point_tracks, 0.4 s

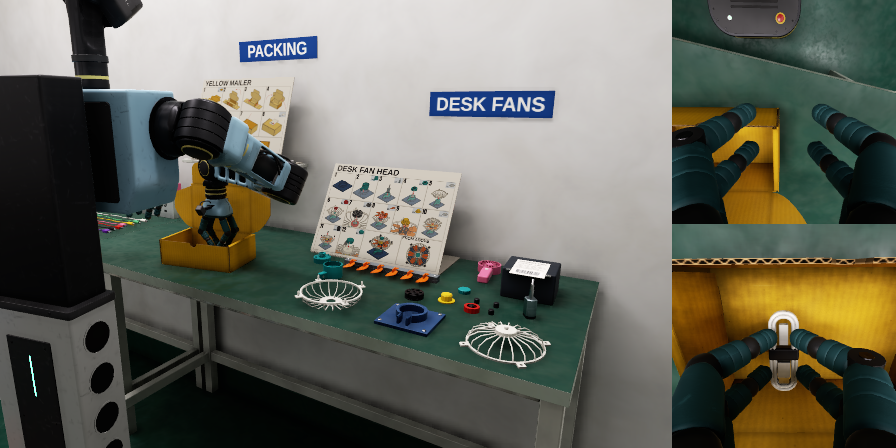R -340 54 1414, 0 97 24, -95 -8 32, 9, tips 19 -13 129, 19 12 128, -19 18 131, -19 -19 131. L -529 -34 1332, 0 97 24, -95 -8 32, 44, tips 19 30 131, 19 -30 132, -19 -30 131, -19 29 131. Base. Camera 455, 0 -97 -24
0: (215.5, 201.2, 1.385)
1: (222.5, 242.1, 1.409)
2: (213.8, 241.2, 1.418)
3: (0.019, -0.013, 0.129)
4: (0.019, 0.012, 0.128)
5: (-0.019, 0.018, 0.131)
6: (-0.019, -0.019, 0.131)
10: (138.0, 167.0, 1.303)
11: (132.6, 209.9, 1.342)
12: (151.8, 211.6, 1.322)
13: (0.019, 0.030, 0.131)
14: (0.019, -0.030, 0.132)
15: (-0.019, -0.030, 0.131)
16: (-0.019, 0.029, 0.131)
base: (0.000, 0.000, 0.000)

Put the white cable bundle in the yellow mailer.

0: (216.1, 215.5, 1.393)
1: (221.7, 255.7, 1.419)
2: (215.7, 255.0, 1.426)
3: (0.019, -0.012, 0.129)
4: (0.019, 0.010, 0.128)
5: (-0.019, 0.014, 0.130)
6: (-0.019, -0.015, 0.130)
13: (0.019, 0.030, 0.132)
15: (-0.019, -0.031, 0.132)
16: (-0.019, 0.030, 0.131)
